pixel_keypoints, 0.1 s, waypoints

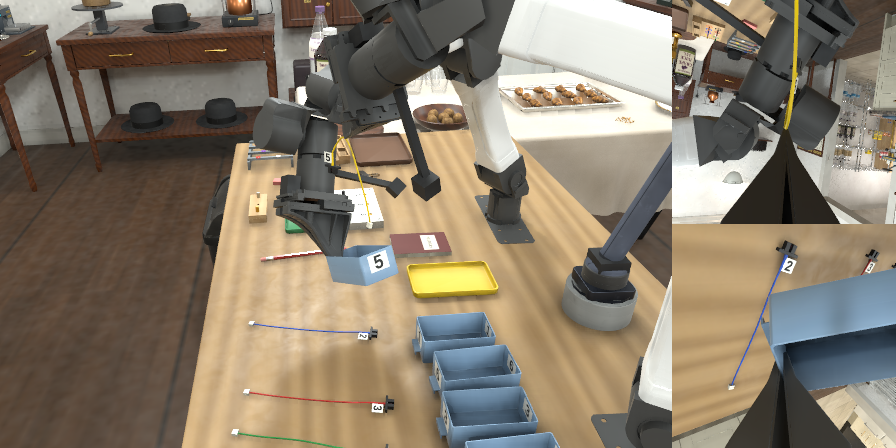R 2 51 824, -6 100 -7, 46 -3 -89, 1. L 15 -112 678, -39 7 92, -89 23 -39, 0. Camera 558, -3 -87 -50

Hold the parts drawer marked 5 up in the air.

R506435480497556476501556480 L558323499504363499518359499
